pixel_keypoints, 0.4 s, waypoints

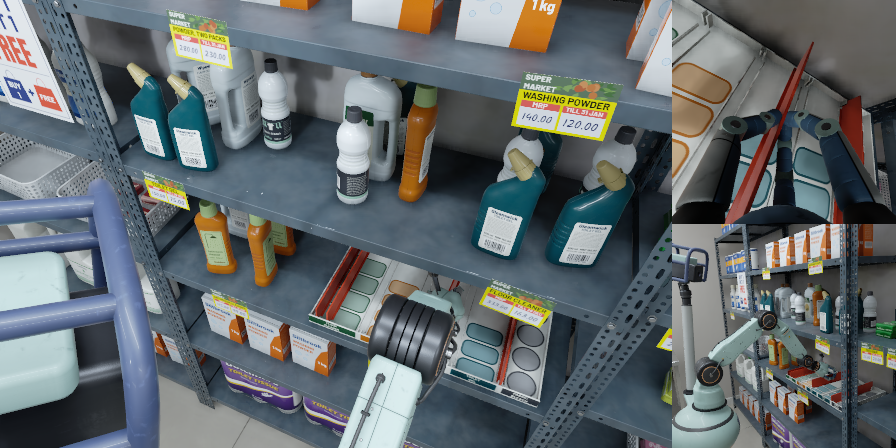R 290 185 1239, 34 -11 93, 91 28 -30, 1, tips 0 -11 147, 6 4 146, -6 4 146. Base. Camera 1071, 0 -72 -69

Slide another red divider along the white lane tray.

R623635489625613489630616491t500511495i488493492m513491491 B500500500
